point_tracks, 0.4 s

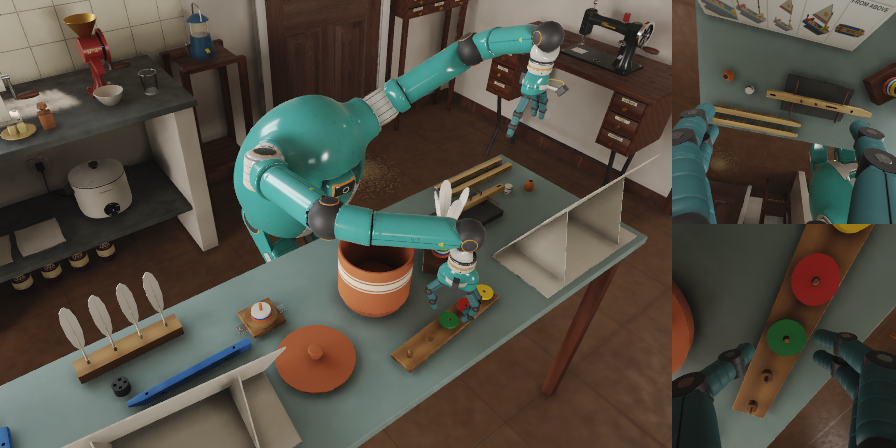R 273 202 1233, -2 76 65, 93 25 -27, 57, tips 0 -38 145, 12 37 146, -12 37 146. L 517 -279 1412, -1 76 65, -71 45 -54, 126, tips 0 75 145, 12 -74 147, -12 -74 147. Base. Camera 1007, 0 -77 -64
0: (457.9, 272.5, 1.155)
1: (433.3, 302.9, 1.243)
2: (465.4, 312.6, 1.222)
3: (0.000, -0.038, 0.145)
4: (0.012, 0.037, 0.146)
5: (-0.012, 0.037, 0.146)
10: (535.2, 79.7, 1.334)
11: (509.9, 130.5, 1.372)
12: (537.1, 112.0, 1.452)
13: (0.000, 0.075, 0.145)
14: (0.012, -0.074, 0.147)
15: (-0.012, -0.074, 0.147)
base: (0.000, 0.000, 0.000)

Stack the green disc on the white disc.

0: (456.2, 278.8, 1.166)
1: (432.6, 308.6, 1.255)
2: (464.0, 318.2, 1.233)
3: (0.000, -0.036, 0.145)
4: (0.012, 0.035, 0.147)
5: (-0.012, 0.036, 0.146)
10: (535.3, 79.8, 1.334)
11: (510.0, 130.6, 1.372)
12: (537.2, 112.1, 1.452)
